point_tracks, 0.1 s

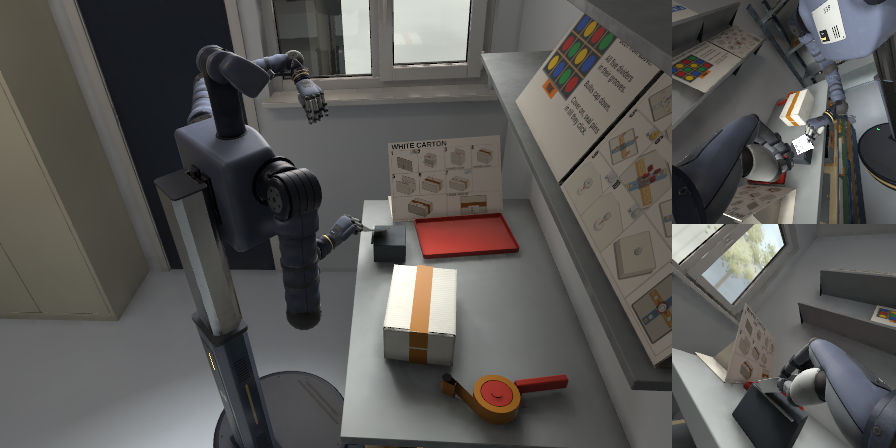R 80 13 1680, 70 9 71, 35 -91 -23, 0, tips 14 46 121, 17 53 125, 7 44 65, -9 41 57, -21 40 52. L -85 -361 1697, 18 91 37, -40 -27 87, 0, tips 15 -41 124, 21 -51 126, 4 -50 125, -12 -51 122, -27 -88 109. Base. Camera 1095, -8 -82 -57
0: (333.6, 223.5, 1.595)
1: (357.2, 229.3, 1.682)
2: (359.3, 224.0, 1.678)
3: (0.014, 0.046, 0.121)
4: (0.017, 0.053, 0.125)
5: (0.007, 0.044, 0.065)
6: (-0.009, 0.041, 0.057)
7: (-0.021, 0.040, 0.052)
10: (303.5, 83.5, 1.653)
11: (309.4, 118.5, 1.706)
12: (311.5, 119.0, 1.689)
13: (0.015, -0.041, 0.124)
14: (0.021, -0.051, 0.126)
15: (0.004, -0.050, 0.125)
16: (-0.012, -0.051, 0.122)
17: (-0.027, -0.088, 0.109)
base: (0.000, 0.000, 0.000)

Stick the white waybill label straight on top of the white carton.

0: (327.5, 224.5, 1.571)
1: (351.8, 230.3, 1.658)
2: (353.9, 224.9, 1.653)
3: (0.021, 0.078, 0.102)
4: (0.026, 0.011, 0.095)
5: (0.007, 0.045, 0.063)
6: (-0.010, 0.041, 0.057)
7: (-0.021, 0.041, 0.052)
10: (303.5, 83.5, 1.653)
11: (309.5, 118.5, 1.706)
12: (311.5, 119.0, 1.688)
13: (0.015, -0.044, 0.123)
14: (0.021, -0.048, 0.125)
15: (0.004, -0.049, 0.125)
base: (0.000, 0.000, -0.001)
